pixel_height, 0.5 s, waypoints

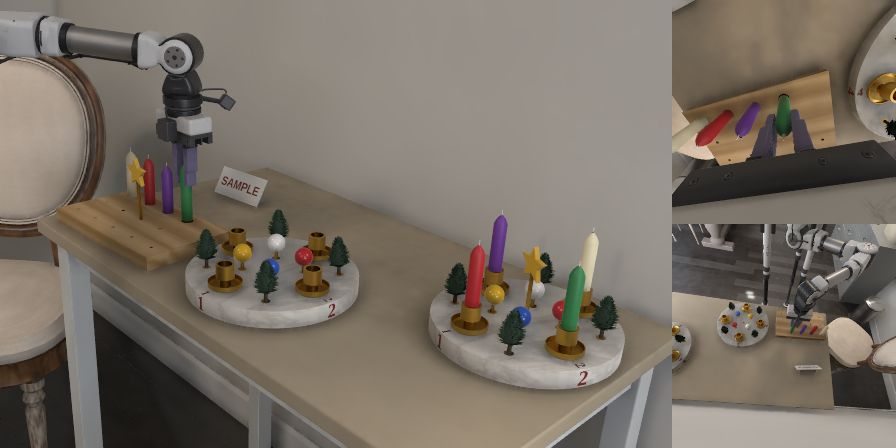R -254 463 1364, 1 100 0, 69 -1 -72, 20. Base. Camera 575, 2 37 93, 100 -5 0

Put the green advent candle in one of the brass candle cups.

R209164157500500500481 B501500500
